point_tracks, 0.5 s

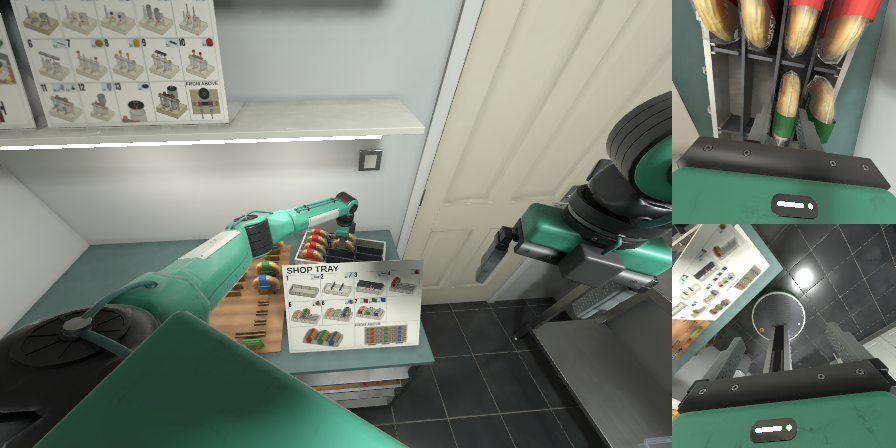R 271 91 319, 0 73 68, 90 30 -32, 110. L 30 81 970, -3 74 67, 20 -66 73, 32. Base. Head 26 43. Camera 809, 0 -73 -68
0: (596.6, 226.1, 0.237)
1: (478.1, 271.1, 0.339)
2: (587.9, 307.8, 0.298)
10: (343.4, 221.0, 0.889)
11: (343.1, 237.7, 0.989)
12: (340.9, 246.6, 0.951)
base: (0.000, 0.000, 0.000)
head: (0.455, 0.750)

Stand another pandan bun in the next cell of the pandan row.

0: (596.3, 226.2, 0.236)
1: (477.9, 271.1, 0.339)
2: (587.7, 307.8, 0.297)
10: (342.4, 212.4, 0.857)
11: (342.0, 230.6, 0.957)
12: (339.9, 239.5, 0.919)
head: (0.453, 0.749)
